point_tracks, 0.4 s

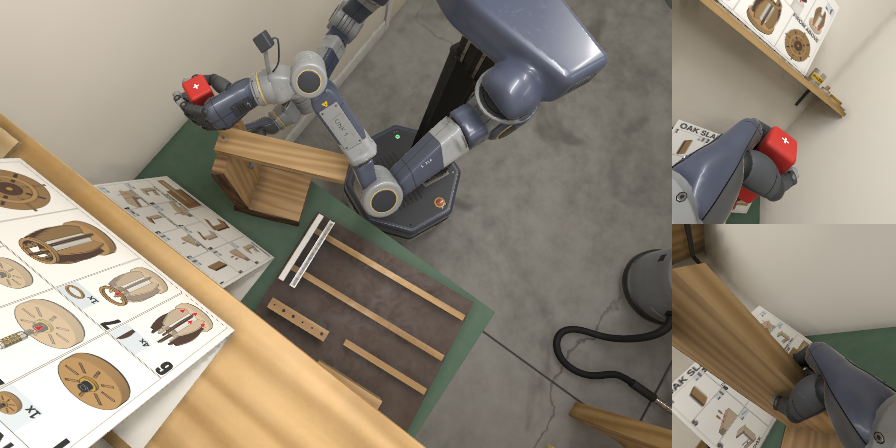R -248 -167 1167, -23 97 1, -97 -23 5, 22, tips 15 27 124, 19 64 125, 5 64 125, -12 64 121, -28 63 109. L -283 -245 807, -88 -34 33, 42 -87 24, 8, tips 20 -29 122, 22 -58 123, 4 -46 122, -13 -52 120, -27 -70 109. Base. Camera 2103, 0 -24 -97
0: (253.2, 117.8, 1.166)
1: (250.5, 163.0, 1.166)
2: (235.6, 159.5, 1.168)
3: (0.015, 0.027, 0.124)
4: (0.019, 0.064, 0.125)
5: (0.005, 0.064, 0.125)
6: (-0.012, 0.064, 0.121)
7: (-0.028, 0.063, 0.109)
10: (235.0, 107.5, 0.768)
11: (187.0, 85.5, 0.811)
12: (179.2, 97.6, 0.804)
13: (0.020, -0.029, 0.122)
14: (0.022, -0.058, 0.123)
15: (0.004, -0.046, 0.122)
16: (-0.013, -0.052, 0.120)
17: (-0.027, -0.070, 0.109)
base: (0.000, 0.000, 0.000)

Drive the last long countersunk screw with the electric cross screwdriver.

0: (253.1, 117.7, 1.166)
1: (247.6, 162.2, 1.167)
2: (238.0, 159.9, 1.168)
3: (0.019, 0.060, 0.110)
4: (0.019, 0.046, 0.119)
5: (0.004, 0.054, 0.121)
6: (-0.012, 0.059, 0.120)
7: (-0.027, 0.061, 0.109)
10: (234.1, 111.9, 0.782)
11: (186.5, 90.4, 0.824)
12: (181.0, 98.9, 0.819)
13: (0.017, -0.053, 0.114)
14: (0.021, -0.048, 0.120)
15: (0.005, -0.045, 0.122)
16: (-0.012, -0.051, 0.120)
17: (-0.027, -0.068, 0.109)
